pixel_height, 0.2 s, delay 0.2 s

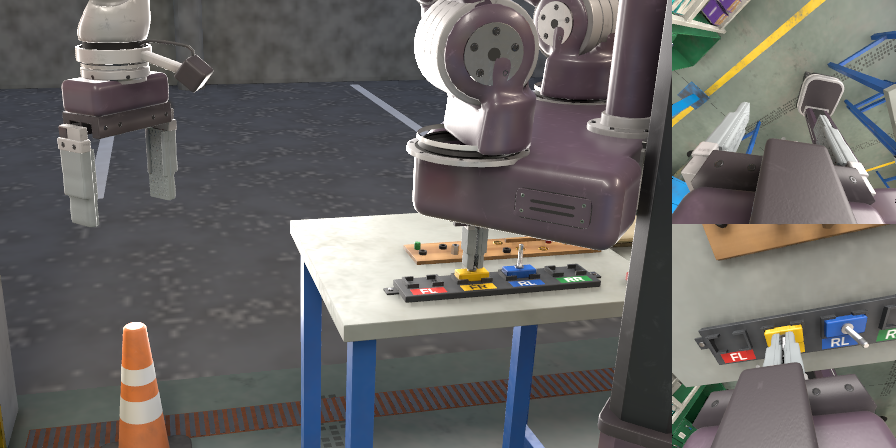R 245 513 1296, 0 100 1, 97 0 23, 7. L -208 242 767, 0 100 0, 53 0 85, 94. Base. Camera 562, 0 33 94, 100 -1 0

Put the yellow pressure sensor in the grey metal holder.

R472260047500500500517 L125198320500500500500 B500500500
